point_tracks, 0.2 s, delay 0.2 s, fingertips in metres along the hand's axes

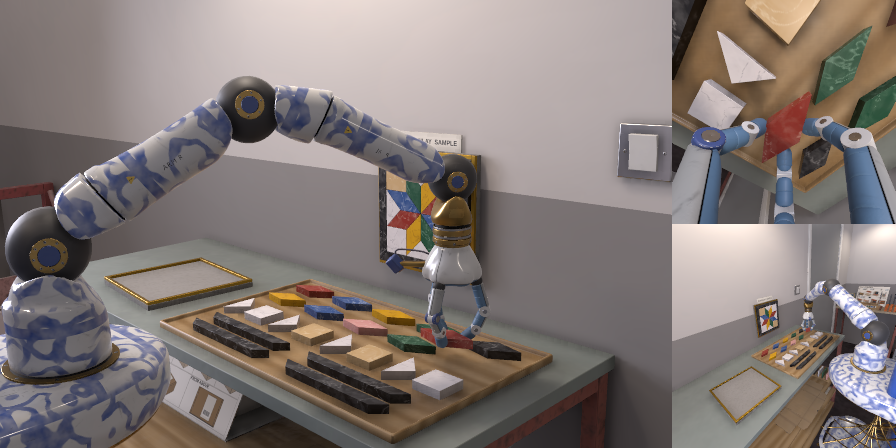R 185 175 1172, 3 98 22, 63 -19 75, 36, tips 0 -28 146, 25 15 146, -18 11 145. Base. Camera 491, -2 -98 -22
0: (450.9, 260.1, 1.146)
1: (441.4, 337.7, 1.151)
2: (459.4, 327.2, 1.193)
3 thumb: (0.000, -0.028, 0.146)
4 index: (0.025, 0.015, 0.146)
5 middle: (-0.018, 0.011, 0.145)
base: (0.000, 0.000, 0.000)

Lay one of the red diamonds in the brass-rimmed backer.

0: (424.0, 252.3, 1.181)
1: (417.4, 326.3, 1.191)
2: (430.8, 319.0, 1.222)
3 thumb: (0.000, -0.018, 0.143)
4 index: (0.017, 0.007, 0.142)
5 middle: (-0.012, 0.005, 0.142)
